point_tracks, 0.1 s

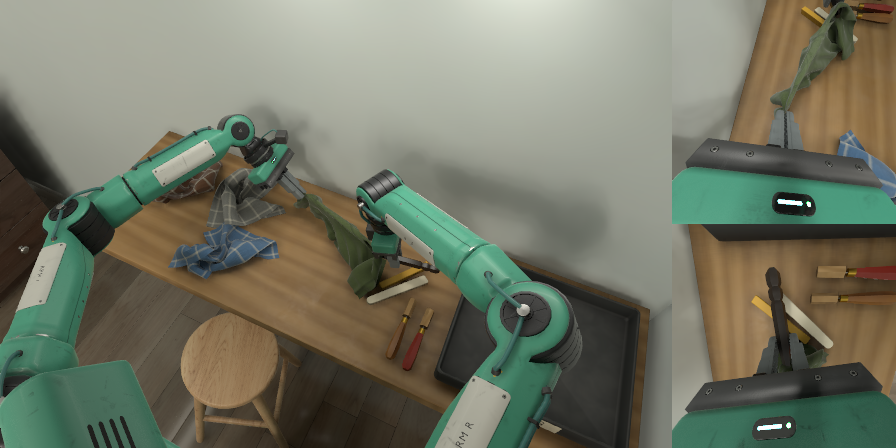R 130 74 1006, 23 62 75, -26 78 -57, 18. L -89 -76 1110, 64 63 45, -43 77 -47, 2. Base. Camera 927, 0 -60 -80
0: (386.9, 222.6, 0.917)
1: (396.3, 249.9, 1.017)
2: (393.0, 264.0, 0.996)
10: (263.1, 157.3, 1.057)
11: (296.2, 195.1, 1.105)
12: (300.4, 188.3, 1.116)
base: (0.000, 0.000, 0.000)

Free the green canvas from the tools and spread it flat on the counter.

0: (387.9, 223.7, 0.917)
1: (397.3, 254.1, 1.012)
2: (395.9, 261.6, 1.000)
10: (261.0, 156.0, 1.057)
11: (294.3, 193.2, 1.108)
12: (298.1, 187.1, 1.117)
